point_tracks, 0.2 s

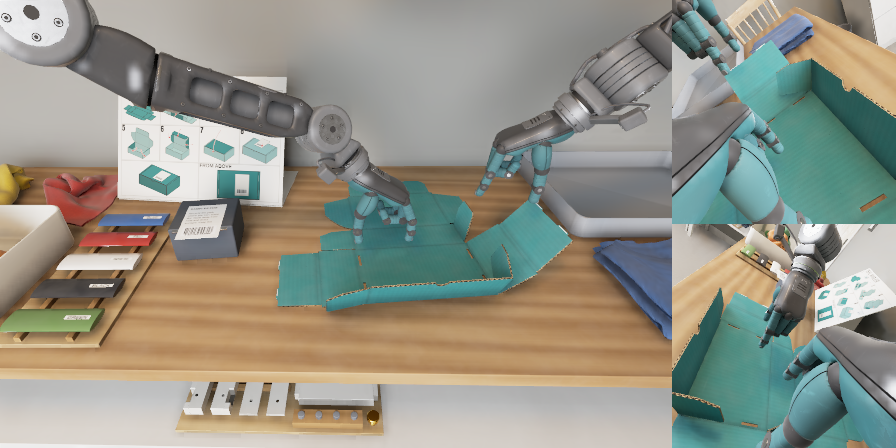R 289 -55 646, -4 82 56, -97 -16 16, 50, tips 15 1 126, 15 89 128, 6 44 74, -10 40 65. L 87 21 685, 2 84 55, -100 4 -4, 51, tips 15 -1 124, 15 -92 126, 6 -44 75, -10 -40 66. Base. Camera 471, -1 -83 -55
0: (528.3, 121.4, 0.578)
1: (526.8, 193.4, 0.640)
2: (483.8, 187.4, 0.652)
3: (0.015, 0.001, 0.126)
4: (0.015, 0.089, 0.128)
5: (0.006, 0.044, 0.074)
6: (-0.010, 0.040, 0.065)
10: (387.5, 174.3, 0.620)
11: (363.8, 235.5, 0.684)
12: (403.1, 233.8, 0.687)
13: (0.015, -0.001, 0.124)
14: (0.015, -0.092, 0.126)
15: (0.006, -0.044, 0.075)
16: (-0.010, -0.040, 0.066)
base: (0.000, 0.000, 0.000)

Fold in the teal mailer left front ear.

0: (501.5, 124.6, 0.577)
1: (505.8, 196.0, 0.639)
2: (460.3, 191.5, 0.649)
3: (0.015, -0.001, 0.124)
4: (0.015, 0.091, 0.125)
5: (0.006, 0.044, 0.075)
6: (-0.010, 0.040, 0.067)
10: (377.8, 162.3, 0.587)
11: (353.8, 227.8, 0.652)
12: (395.0, 225.9, 0.655)
13: (0.015, -0.002, 0.124)
